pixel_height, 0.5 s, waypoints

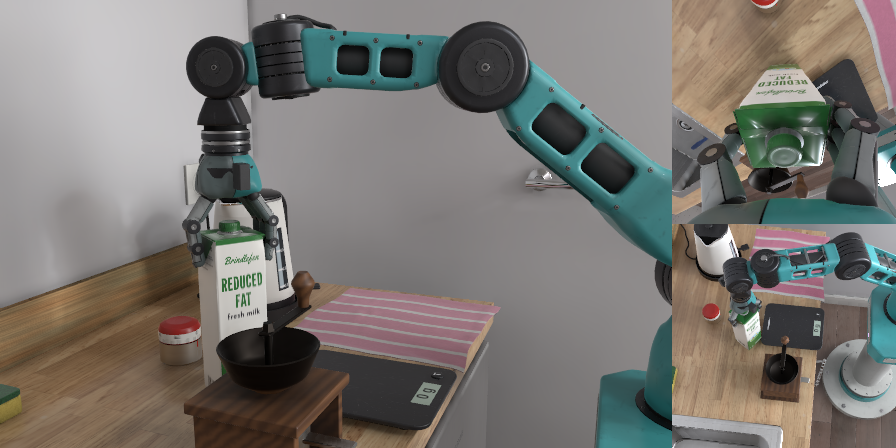R -137 196 800, -1 100 0, 85 0 53, 71, tips 0 -42 123, 19 42 123, 0 43 124, -19 42 124. Camera 395, 0 20 98, 100 1 0

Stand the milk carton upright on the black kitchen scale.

R230252196499499500505t500499499i500500500m500501500r500500500
